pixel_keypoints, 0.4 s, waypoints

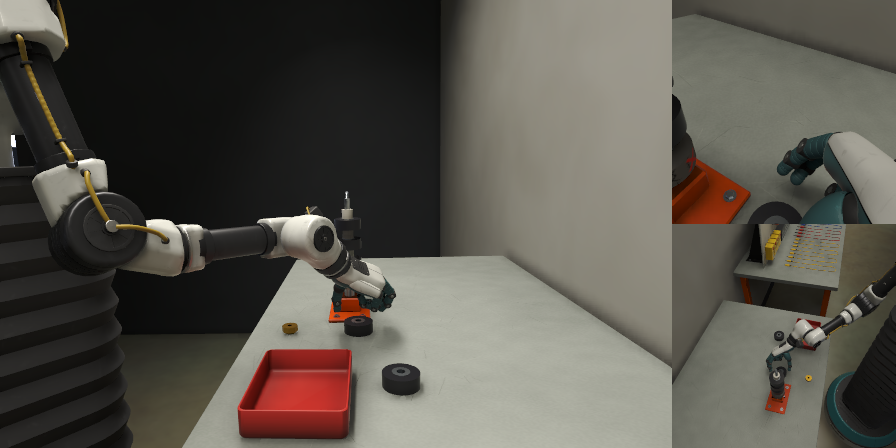R 47 161 883, -5 79 61, 99 -6 16, 73, tips 15 3 125, 24 91 126, 6 91 126, -10 40 66, -21 39 59. Base. Camera 344, -3 -99 -14

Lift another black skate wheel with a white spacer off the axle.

R522431537495506534539502534t500500500m500500500r500500499l500500500 B500500500
